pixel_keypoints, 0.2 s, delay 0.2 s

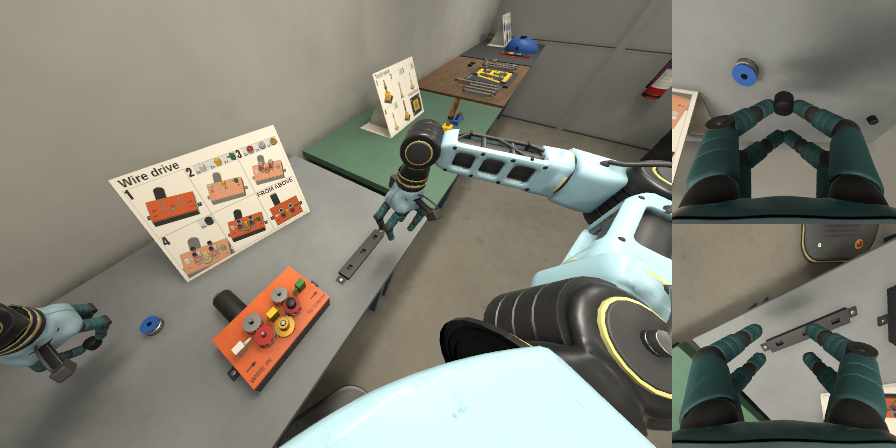R 152 6 560, 0 67 75, -88 35 -31, 44, tips 18 -30 131, 19 30 131, -19 30 131, -19 -29 131. L -478 211 422, -28 47 84, -61 59 -53, 16, tips 19 16 130, 19 -16 131, -19 -6 127, -19 6 127. Base. Camera 573, 0 -67 -75

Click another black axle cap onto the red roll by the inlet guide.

R571446500568496498550508502t500500500i500500500m500500500r500500500 L274644481305661495317647476t500487495i500521490m500509495r500491495 B500500500
